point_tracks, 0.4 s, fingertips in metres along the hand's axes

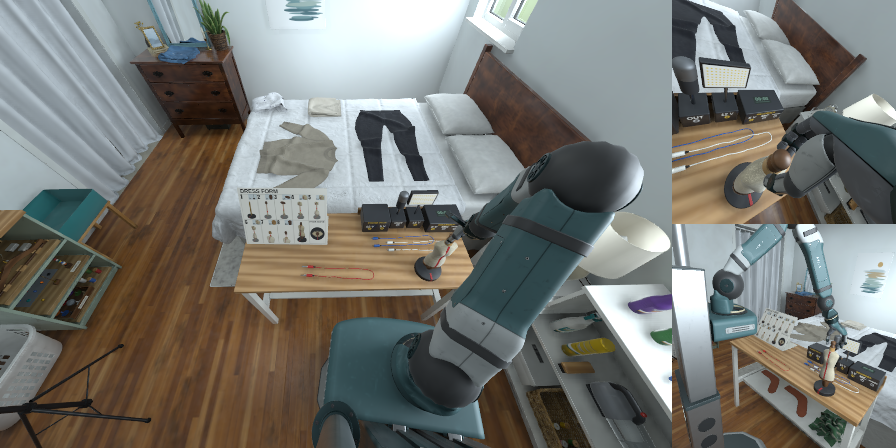R 445 54 855, -24 53 81, 77 -41 49, 38, tips 15 20 124, 21 73 125, 4 73 126. Base. Head 7 55. Camera 1019, 0 -58 -81
0: (474.9, 220.1, 0.758)
1: (447.6, 240.5, 0.841)
2: (455.3, 233.8, 0.869)
3 thumb: (0.015, 0.020, 0.124)
4 index: (0.021, 0.073, 0.125)
5 middle: (0.004, 0.073, 0.126)
base: (0.000, 0.000, 0.000)
head: (0.122, 0.952)

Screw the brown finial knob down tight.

0: (458.8, 212.9, 0.773)
1: (451.8, 242.3, 0.834)
2: (450.2, 231.4, 0.874)
5 middle: (0.004, 0.074, 0.126)
